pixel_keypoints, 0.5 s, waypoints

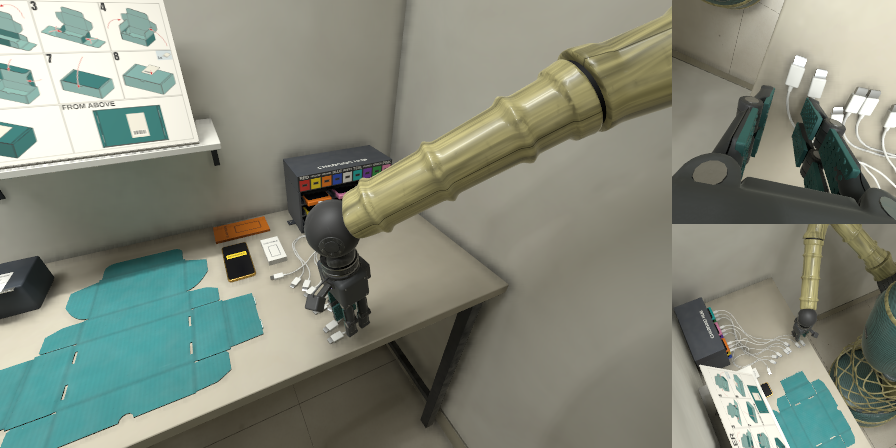R 29 183 590, 14 77 63, -54 -47 70, 33. Base. Camera 532, 0 -83 -56

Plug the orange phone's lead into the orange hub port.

R511582530523649534512628519
